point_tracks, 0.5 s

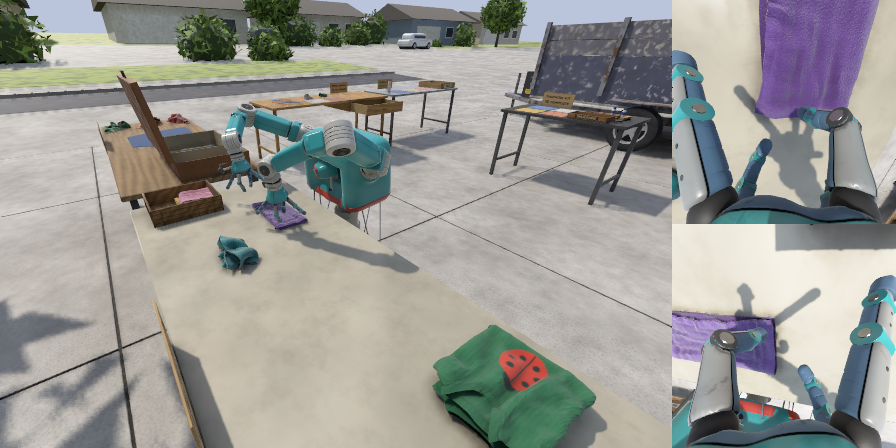R -402 -167 1443, 20 90 39, 16 -42 89, 52, tips 0 -33 123, 96 0 109, 0 33 123, -96 0 108. L -213 -36 1252, 10 79 60, 12 -61 78, 44, tips 0 29 123, 97 0 108, 0 -29 123, -92 0 112. Base. Camera 640, -1 -87 -49
0: (237.9, 160.4, 1.396)
1: (243.1, 188.8, 1.411)
2: (249.6, 183.7, 1.475)
3: (0.000, -0.033, 0.123)
4: (0.096, 0.000, 0.109)
5: (0.000, 0.033, 0.123)
6: (-0.096, 0.000, 0.108)
10: (274.4, 187.8, 1.180)
11: (282.9, 209.3, 1.277)
12: (278.8, 218.9, 1.226)
13: (0.000, 0.029, 0.123)
14: (0.097, 0.000, 0.108)
15: (0.000, -0.029, 0.123)
16: (-0.092, 0.000, 0.112)
base: (0.000, 0.000, 0.000)

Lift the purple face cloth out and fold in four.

0: (243.0, 158.1, 1.431)
1: (249.4, 185.2, 1.431)
2: (251.2, 182.9, 1.500)
4: (0.095, 0.000, 0.109)
5: (0.000, 0.034, 0.123)
6: (-0.097, 0.000, 0.108)
10: (284.2, 187.2, 1.201)
11: (286.3, 209.5, 1.295)
12: (288.0, 218.1, 1.244)
14: (0.096, 0.000, 0.108)
16: (-0.096, 0.000, 0.108)
